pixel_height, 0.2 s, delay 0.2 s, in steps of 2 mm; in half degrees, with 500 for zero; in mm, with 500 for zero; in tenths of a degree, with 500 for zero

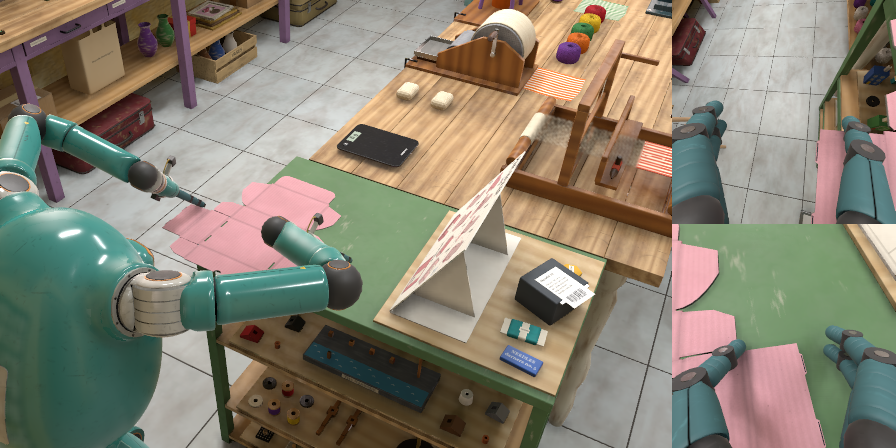R 9 1185 1316, 52 72 46, 76 -13 -64, 88, tips 0 -52 145, 12 53 147, -12 53 147. L -421 1187 1571, 17 73 66, 91 15 -40, 126, tips 0 75 146, 12 -74 147, -12 -74 147. Base. Camera 2057, 1 63 77, 100 -2 0

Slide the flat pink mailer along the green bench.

R327258434497499499504t500496500i500500500m500500500 L176193435500500500500t500499500 B460499526
